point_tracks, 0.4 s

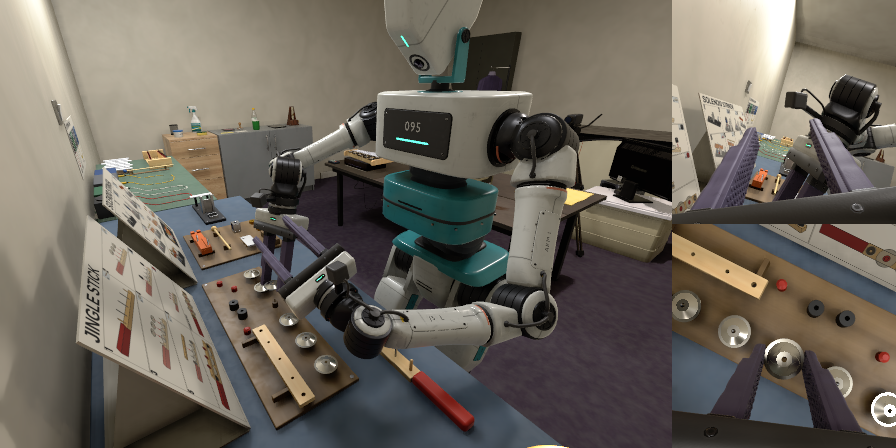R -145 137 755, -14 98 14, -80 -19 57, 42. L -119 19 624, -64 -55 54, 75 -58 30, 58. Base. Camera 1283, -1 -92 -40
0: (278.6, 231.3, 0.739)
1: (282.0, 285.8, 0.738)
2: (263.7, 277.9, 0.773)
10: (310.7, 272.0, 0.559)
11: (289.4, 221.0, 0.635)
12: (256.6, 244.9, 0.612)
base: (0.000, 0.000, 0.000)

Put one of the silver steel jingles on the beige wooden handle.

0: (270.5, 219.5, 0.739)
1: (277.9, 273.4, 0.720)
2: (264.6, 271.1, 0.758)
10: (294.3, 270.6, 0.552)
11: (279.1, 218.4, 0.631)
12: (244.4, 240.7, 0.610)
